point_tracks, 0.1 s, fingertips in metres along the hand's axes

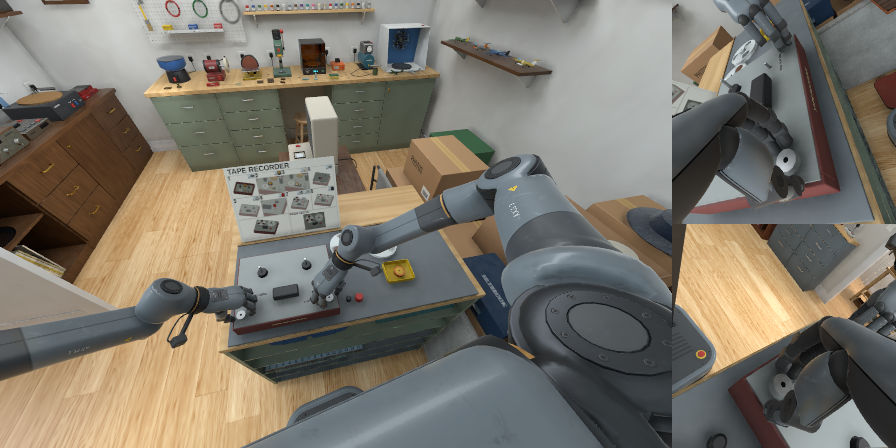R -19 225 691, 0 65 76, -80 46 -39, 36, tips 17 21 123, 26 73 125, 6 73 125, -13 40 66. L -280 265 659, -1 67 75, -87 36 -33, 35, tips 17 -21 124, 26 -73 125, 6 -72 125, -15 -73 121. Base. Head -19 49. Camera 753, 0 -66 -75
0: (327.9, 277.8, 0.600)
1: (336.1, 290.8, 0.702)
2: (321.5, 301.4, 0.680)
3 thumb: (0.017, 0.021, 0.123)
4 index: (0.026, 0.073, 0.125)
5 middle: (0.006, 0.073, 0.125)
6 ring: (-0.013, 0.040, 0.066)
10: (225.3, 296.0, 0.569)
11: (230.2, 318.0, 0.650)
12: (249.3, 308.7, 0.668)
13 thumb: (0.017, -0.021, 0.124)
14 index: (0.026, -0.073, 0.125)
15 middle: (0.006, -0.072, 0.125)
16 ring: (-0.015, -0.073, 0.121)
base: (0.000, 0.000, 0.000)
head: (-0.340, 0.849)

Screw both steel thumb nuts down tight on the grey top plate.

0: (327.3, 277.5, 0.600)
1: (332.2, 288.3, 0.707)
2: (324.5, 304.3, 0.674)
3 thumb: (0.017, 0.020, 0.123)
5 middle: (0.006, 0.072, 0.125)
10: (225.1, 296.5, 0.568)
11: (232.4, 321.7, 0.642)
12: (247.1, 305.6, 0.673)
15 middle: (0.006, -0.073, 0.125)
